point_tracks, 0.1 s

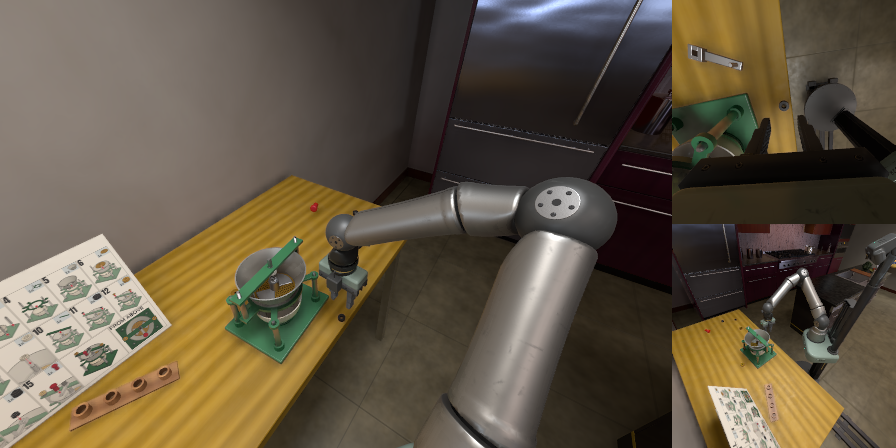R 16 193 745, 0 79 62, 81 37 -46, 38. Base. Camera 703, 0 -78 -62
0: (342.1, 265.4, 0.671)
1: (332.2, 292.4, 0.758)
2: (350.6, 303.3, 0.732)
base: (0.000, 0.000, 0.000)

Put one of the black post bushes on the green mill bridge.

0: (341.8, 274.8, 0.690)
1: (332.3, 299.9, 0.778)
2: (350.2, 310.8, 0.752)
